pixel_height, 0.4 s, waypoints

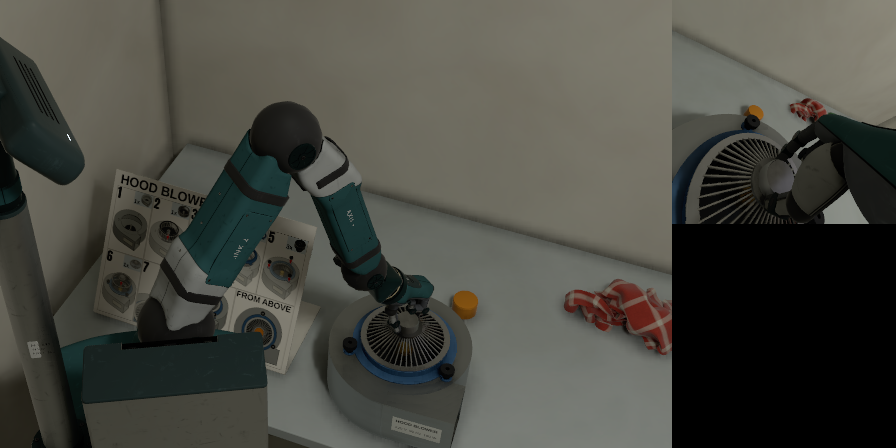R 186 1402 1244, 2 100 1, 86 -2 50, 22, tips 9 20 124, 20 68 125, 6 45 63. Base. Camera 1569, 3 68 73, 100 -4 0

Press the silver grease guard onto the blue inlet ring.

R407322160499500501485t510537488i500469487m500500500 B500500500
